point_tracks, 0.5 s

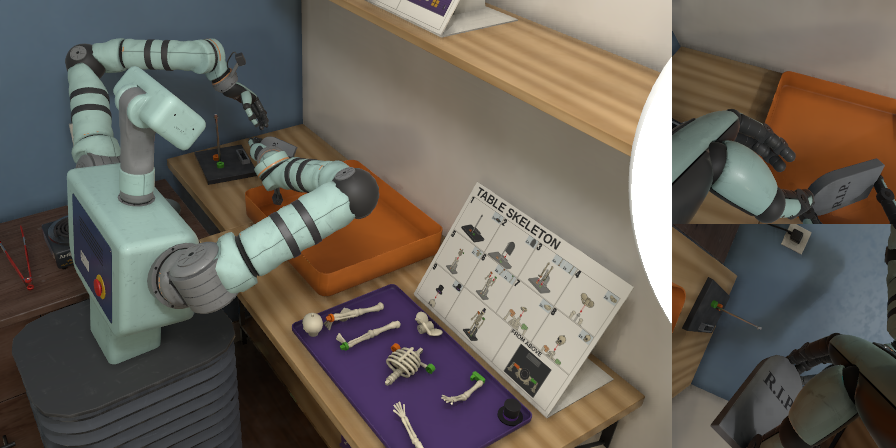R -147 -175 1671, 40 -19 90, -87 -40 30, 81, tips 13 -10 103, 18 89 104, 4 88 105. L -186 -246 1688, 43 90 -10, -34 6 -94, 29, tips 13 -19 104, 18 -60 105, 4 -60 105. Base. Camera 1059, 2 -82 -57
0: (249.0, 156.0, 1.563)
1: (292.0, 158.4, 1.656)
2: (256.9, 143.1, 1.686)
3: (0.013, -0.010, 0.103)
4: (0.018, 0.089, 0.104)
5: (0.004, 0.088, 0.105)
10: (238.4, 79.0, 1.700)
11: (254.2, 121.5, 1.665)
12: (263.1, 123.0, 1.711)
13: (0.013, -0.019, 0.104)
14: (0.018, -0.060, 0.105)
15: (0.004, -0.060, 0.105)
base: (0.000, 0.000, 0.000)

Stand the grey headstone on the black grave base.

0: (249.1, 156.1, 1.563)
1: (290.5, 157.7, 1.657)
2: (258.6, 143.8, 1.684)
3: (0.011, 0.006, 0.105)
4: (0.017, 0.072, 0.108)
5: (0.004, 0.077, 0.106)
10: (246.0, 97.0, 1.694)
11: (262.4, 139.9, 1.659)
12: (271.1, 140.9, 1.706)
13: (0.013, -0.018, 0.104)
14: (0.018, -0.061, 0.105)
